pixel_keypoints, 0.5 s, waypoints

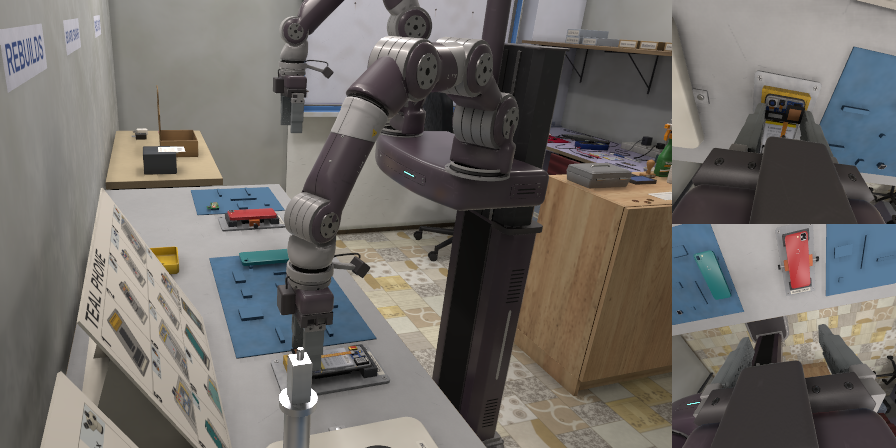R -114 -253 1358, -6 93 35, -32 -35 88, 94. L -47 201 843, -6 93 35, -32 -35 88, 51. Base. Camera 534, 6 -93 -35

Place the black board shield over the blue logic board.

R456278500 L473595504463675508477718498 B500500500
